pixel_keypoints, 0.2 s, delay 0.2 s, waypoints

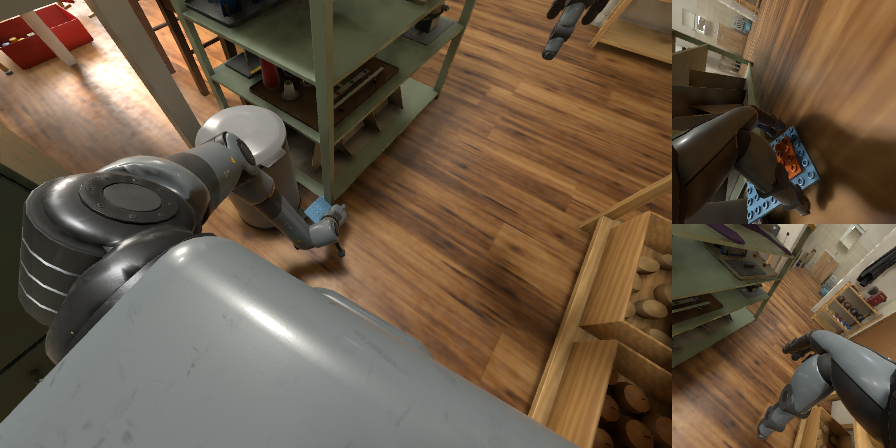R 313 -275 351, 0 47 88, 50 -76 41, 96, tips 17 -13 122, 29 106 123, 6 107 125, -18 107 121. L -18 -9 945, -34 13 93, -65 69 -33, 96, tips 17 13 122, 29 -106 123, 6 -107 124, -13 -40 67. Base. Head 30 62. Camera 859, 0 -47 -88

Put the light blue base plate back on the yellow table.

R817082498715235498726180499 L506489509484512508504481507t500500500i500500500m500501500r500500500 B500500501
